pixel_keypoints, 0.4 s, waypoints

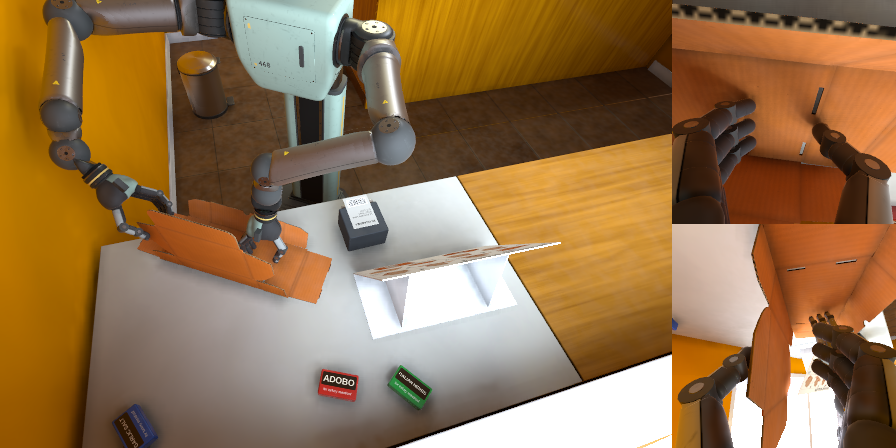R -458 -3 913, 60 67 43, 40 -72 57, 59, tips 0 -39 145, 23 38 146, 0 38 146, -23 37 146. L -210 86 1036, -18 73 66, 95 30 -7, 60, tips 0 40 144, 23 -37 146, 0 -38 146, -23 -38 147. Base. Camera 1713, 4 -57 -82

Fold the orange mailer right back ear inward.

R268488480297556487320524468t500501500i500500500m500500500r500500500 L428501513442554510414540512t500502501i500492503m500499501r500500500 B500500500
